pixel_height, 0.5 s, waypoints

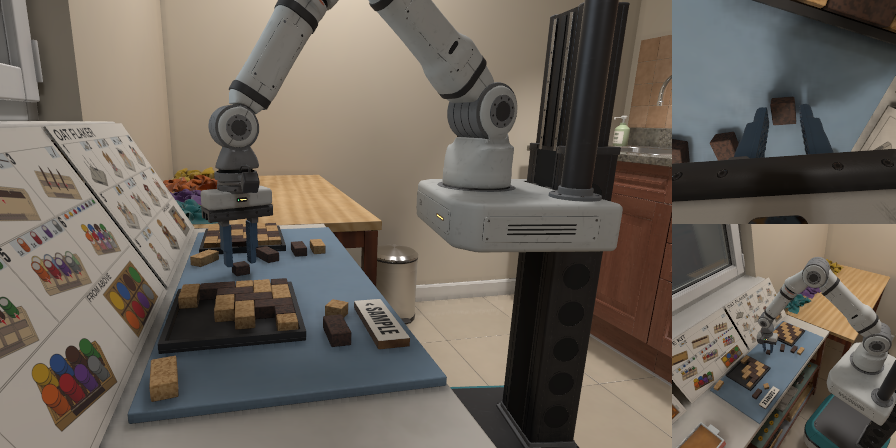R -166 236 732, 1 100 0, -85 1 -53, 31. Camera 278, 0 23 97, 100 -1 0

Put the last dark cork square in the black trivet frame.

R239260035500500500469
